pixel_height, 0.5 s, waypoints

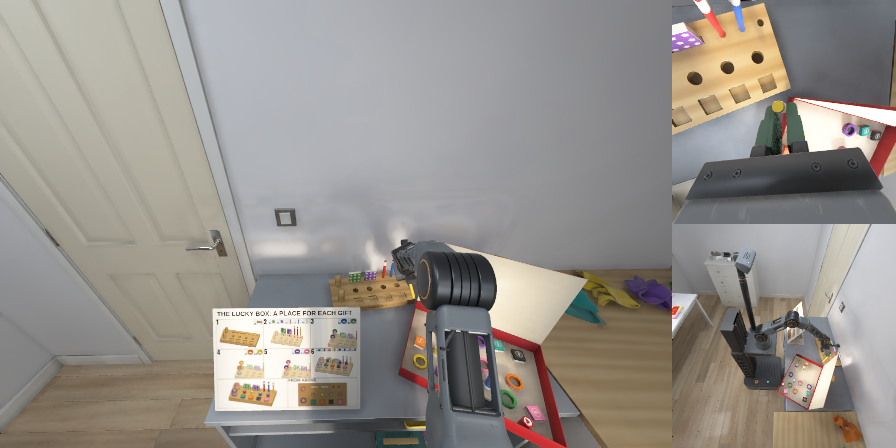R 278 626 617, 30 88 38, 95 -32 -1, 10. Base. Camera 808, 0 53 85, 100 0 0

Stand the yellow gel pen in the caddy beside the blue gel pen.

R401257169536529526497 B500500500
